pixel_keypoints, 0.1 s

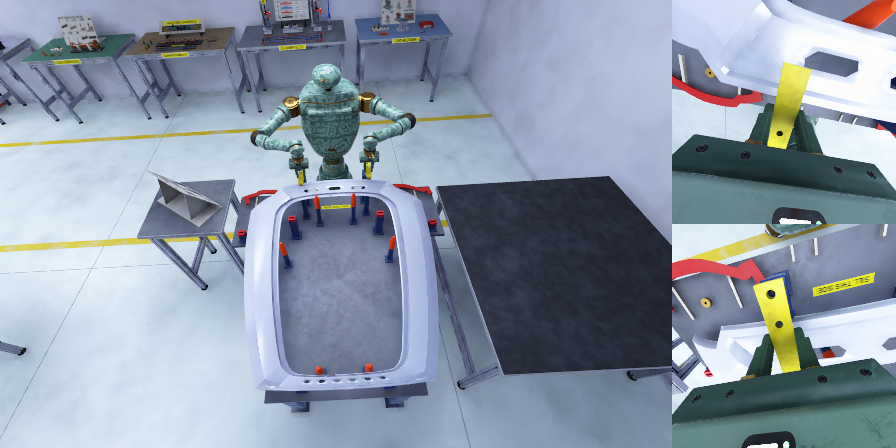R -214 -294 1712, 3 62 78, 100 -5 -1, 29. L 195 -327 1690, 3 64 77, -100 5 0, 29. Base. Camera 1481, -4 -60 -80

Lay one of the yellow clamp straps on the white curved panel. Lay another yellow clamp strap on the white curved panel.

R462404500462427500466427500 L530394502527419502532419502
